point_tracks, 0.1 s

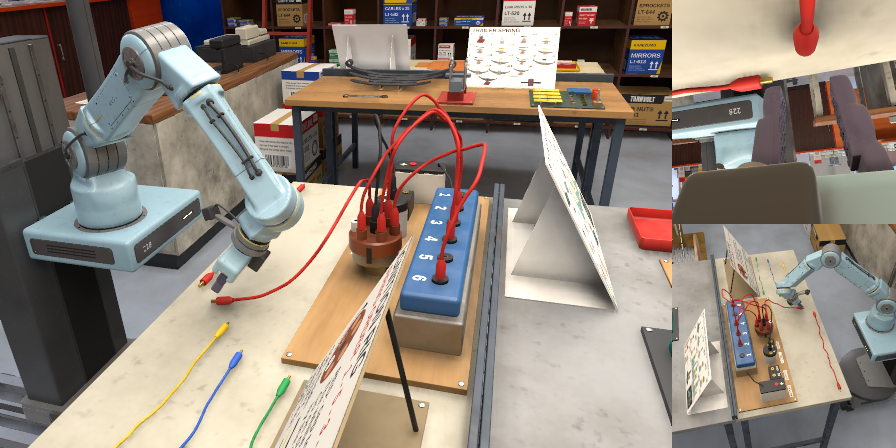R -205 97 1029, -53 69 49, -26 42 -87, 30. Base. Camera 575, -3 -90 -43
0: (254.5, 231.1, 0.970)
1: (231.2, 268.4, 1.051)
2: (219.6, 282.0, 1.007)
base: (0.000, 0.000, 0.000)

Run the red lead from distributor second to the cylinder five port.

0: (256.0, 237.3, 0.975)
1: (231.6, 273.5, 1.056)
2: (220.2, 287.1, 1.012)
